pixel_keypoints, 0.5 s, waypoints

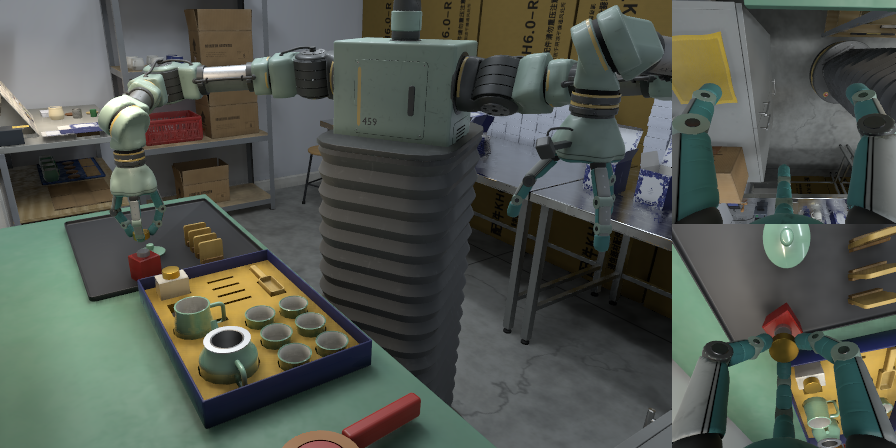R -418 17 1119, 0 93 38, 97 9 -22, 28, tips 0 -23 146, 20 11 146, -18 10 146. L 342 -9 755, 0 93 38, -88 -18 43, 142, tips 0 82 147, 71 -41 147, -71 -41 147. Base. Camera 1456, 0 -93 -38

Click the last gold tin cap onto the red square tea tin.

R298435502300514501313516503t500507497i489494495m510495496 L749367500 B500500500
